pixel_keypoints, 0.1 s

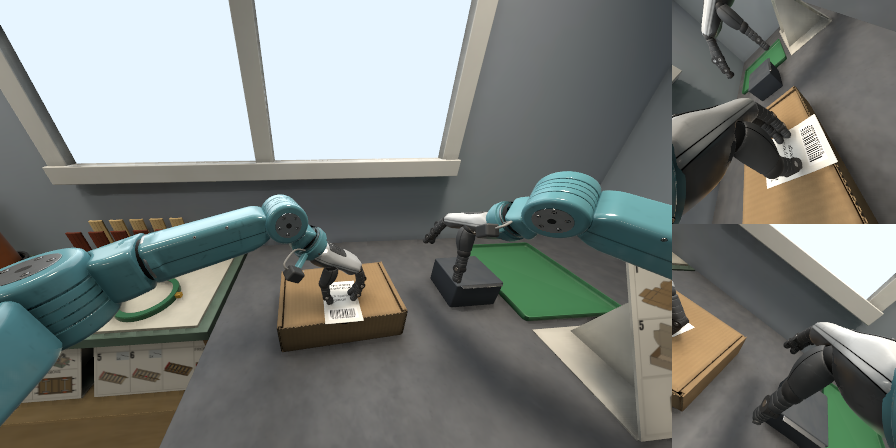R 231 70 487, -19 81 56, -15 -58 80, 96, tips 15 -12 123, 22 105 124, 4 107 125. L 12 155 481, -2 88 47, -95 13 -30, 35, tips 15 -21 124, 21 -72 126, 4 -72 125. Base. Head 0 29. Camera 1257, 0 -88 -48

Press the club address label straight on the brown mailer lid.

R633477503620577502592521502t500500500i500500500m500500501 L507539505490613502517604506t500500500i500499500m500500500
